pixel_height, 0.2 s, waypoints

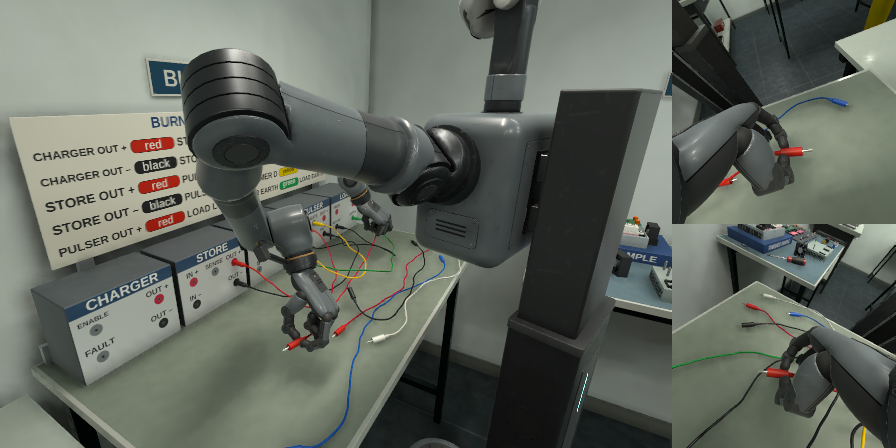R 134 424 1122, -4 93 35, 90 19 -40, 0, tips 17 34 107, 25 56 108, 6 45 63, -13 42 57. L -63 428 550, -34 93 -15, -89 -26 38, 1, tips 17 -31 107, 24 -53 108, 6 -45 64, -14 -42 56. Base. Camera 495, 0 33 94, 100 0 0

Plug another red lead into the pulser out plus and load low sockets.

R375226087500489502500t502505498i500495497m500500500r500499501 L302327080502515503499t502496498i500506496m500500500r500500500 B500500500
